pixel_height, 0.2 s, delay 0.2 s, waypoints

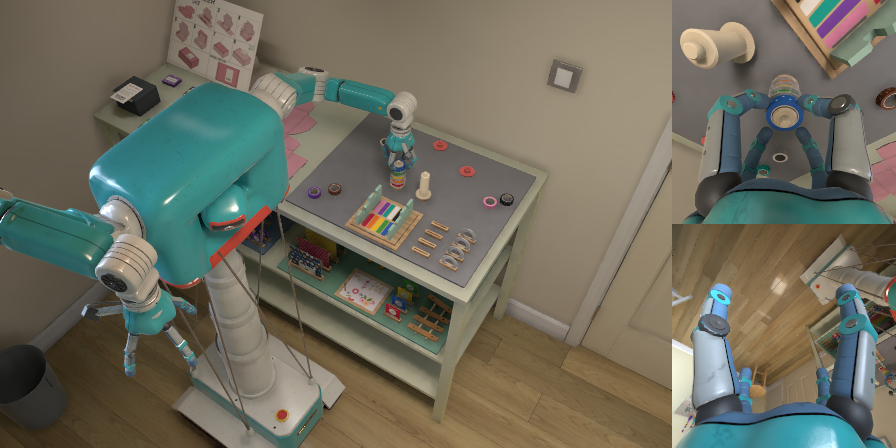R -333 934 559, 0 100 0, 58 0 81, 126, tips 0 -73 123, 72 0 123, 0 72 123, -72 0 123. L 151 1330 1408, 0 100 0, -56 0 -83, 45, tips 0 29 122, 30 0 123, 0 -29 122, -29 0 123. Base. Camera 1443, -2 75 66, 100 3 0

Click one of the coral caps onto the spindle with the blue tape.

R161338509i500500500m500500500r500500500 L404142147499499500475t500490499i487500497m500512498r513500497 B500500500
